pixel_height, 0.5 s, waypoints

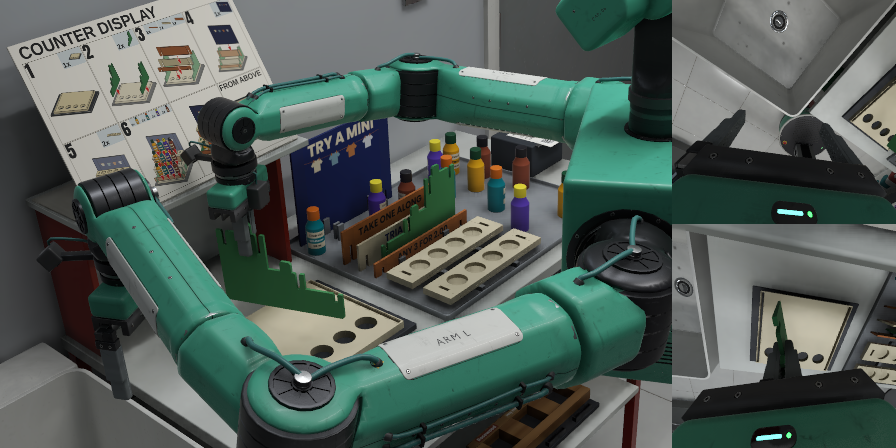R -201 745 1368, 2 100 0, 42 0 91, 5. L -284 678 979, 0 100 0, 32 0 95, 110. Base. Camera 939, -4 46 89, 100 8 0

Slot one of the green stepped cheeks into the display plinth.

R223288148501538501495 L146359259500500500500 B500500500
